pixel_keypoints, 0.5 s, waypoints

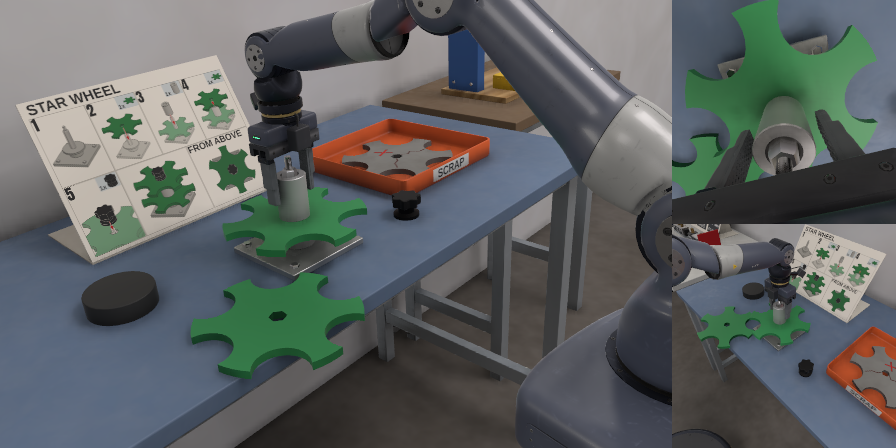R -74 -57 1076, 9 90 43, 67 -38 64, 68. Base. Camera 519, -9 -90 -43

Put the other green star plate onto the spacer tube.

R444325492432445491473418494 B500500500
